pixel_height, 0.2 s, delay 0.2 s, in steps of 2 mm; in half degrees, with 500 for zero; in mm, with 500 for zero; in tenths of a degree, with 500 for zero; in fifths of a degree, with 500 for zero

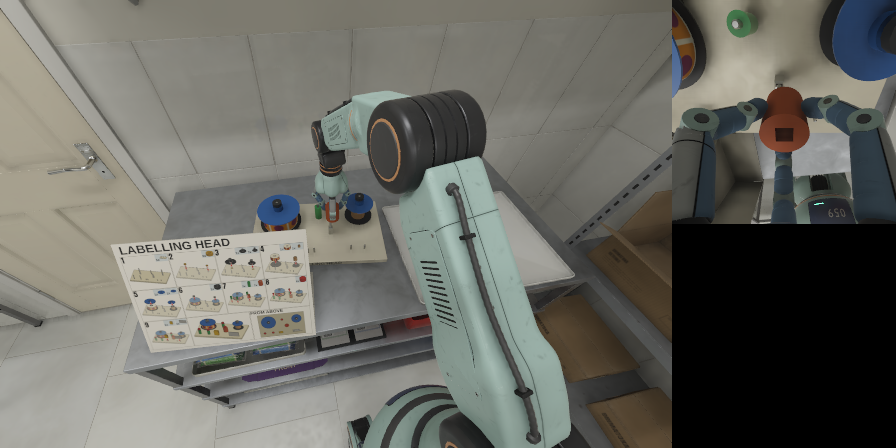R -12 581 555, 1 100 0, 90 0 -44, 36, tips 0 -25 146, 22 13 146, -24 13 146. Base. Head -12 50. Camera 1564, 0 76 65, 100 0 0

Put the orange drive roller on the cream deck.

R329208492500502500485t500510496i488493495m513492495 B500500500
